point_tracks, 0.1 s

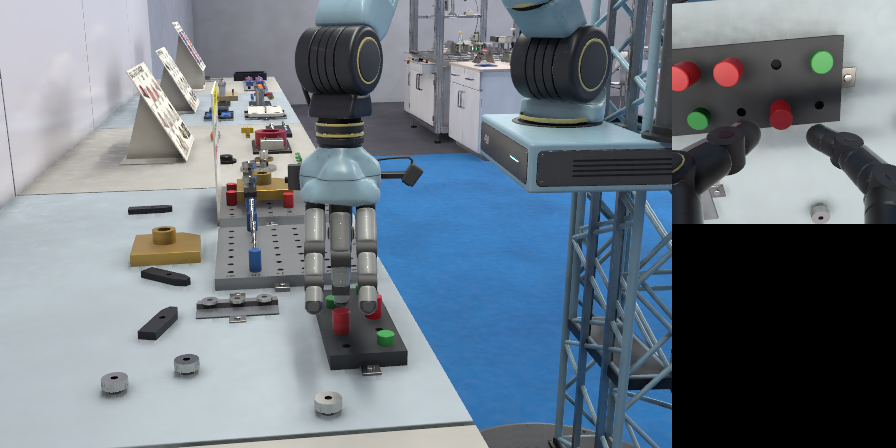R 7 73 998, 1 97 22, -1 22 -97, 38, tips 0 -32 176, 30 124 157, 0 29 178, -30 125 157. Base. Camera 427, -1 -96 -27
0: (339.4, 188.1, 0.972)
1: (340.2, 273.9, 1.026)
2: (340.1, 287.2, 0.970)
3: (0.000, -0.032, 0.176)
4: (0.030, 0.124, 0.157)
5: (0.000, 0.029, 0.178)
6: (-0.030, 0.125, 0.157)
base: (0.000, 0.000, 0.000)

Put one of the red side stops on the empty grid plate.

0: (339.2, 192.8, 0.974)
1: (339.9, 278.4, 1.028)
2: (339.7, 291.6, 0.972)
3: (0.000, -0.031, 0.176)
6: (-0.030, 0.124, 0.157)
